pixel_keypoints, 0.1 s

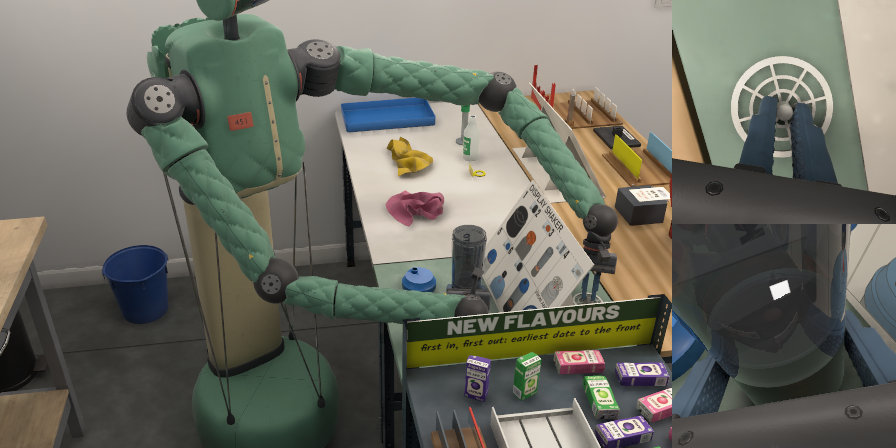R 360 180 2041, 12 -20 97, 99 2 -11, 79. L 689 194 2010, -7 97 22, -95 -14 29, 13. Base. Camera 2074, -4 -85 -53

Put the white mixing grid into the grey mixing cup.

R631615500612595500645596500 L756541500745603500754606501 B500500500
